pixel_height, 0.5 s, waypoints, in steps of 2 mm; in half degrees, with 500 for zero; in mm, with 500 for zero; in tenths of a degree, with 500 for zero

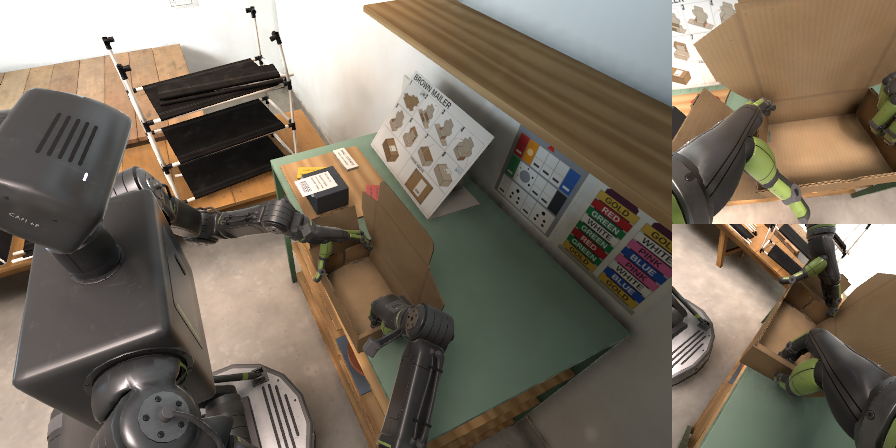R 97 778 382, 0 100 -1, -41 1 91, 4, tips 15 37 124, 25 56 125, 7 56 125, -10 41 57, -22 40 52. L 16 764 552, 31 86 -39, -81 3 -59, 96, tips 15 35 107, 21 -129 108, 4 -128 110, -14 -130 105, -31 -125 84. Base. Camera 1611, -1 74 68, 100 1 0

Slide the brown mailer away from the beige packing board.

R385340415500501500496t502517493i497489495m499490495r500501499l500501499 L348271424500501499500t499500500i500499500m478493491r522512504l500500499 B500500500
